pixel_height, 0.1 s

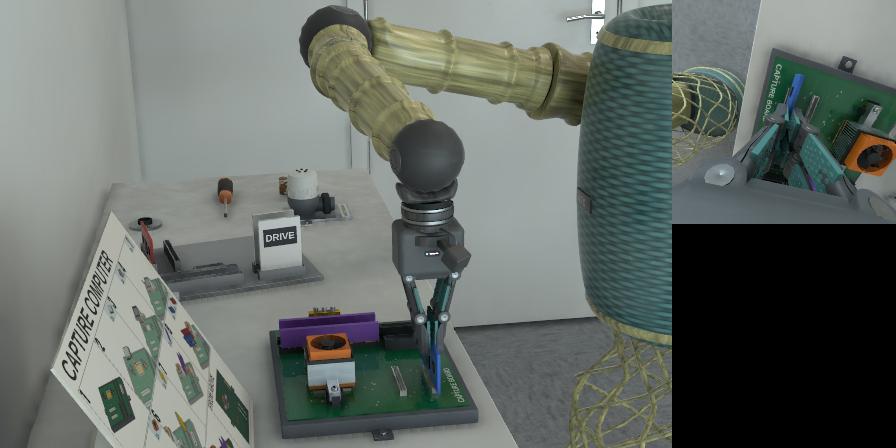R 98 546 1207, 0 100 -1, -99 0 -11, 3. Camera 626, -1 31 95, 100 3 0

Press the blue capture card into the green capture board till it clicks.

R427334080501500500515
